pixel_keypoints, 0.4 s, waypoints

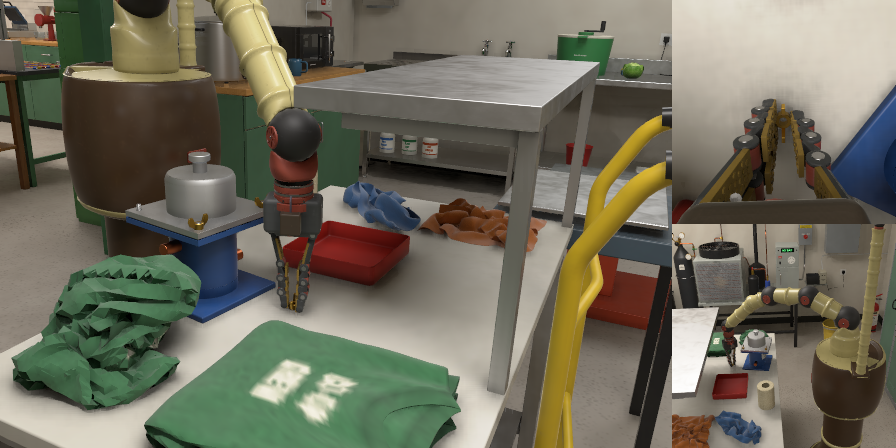R -73 123 1039, -3 94 34, -100 -5 5, 13. Camera 483, 3 -94 -33

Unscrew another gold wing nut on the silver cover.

R457509500471608500443606500
